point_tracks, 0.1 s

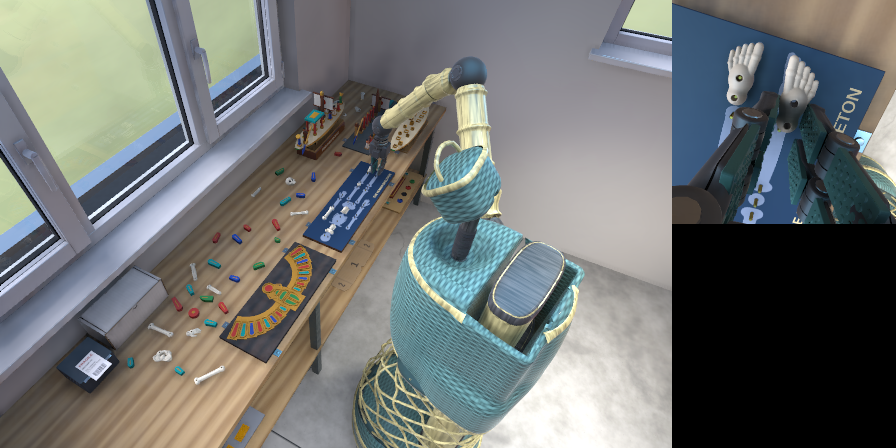R 190 -253 2010, -2 68 74, 88 36 -31, 20. Base. Camera 1348, 1 -68 -73
0: (379.0, 146.3, 1.922)
1: (372.7, 166.1, 2.016)
2: (380.6, 168.9, 2.004)
base: (0.000, 0.000, 0.000)

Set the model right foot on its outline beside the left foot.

0: (378.6, 148.3, 1.930)
1: (372.6, 168.0, 2.024)
2: (379.8, 170.5, 2.013)
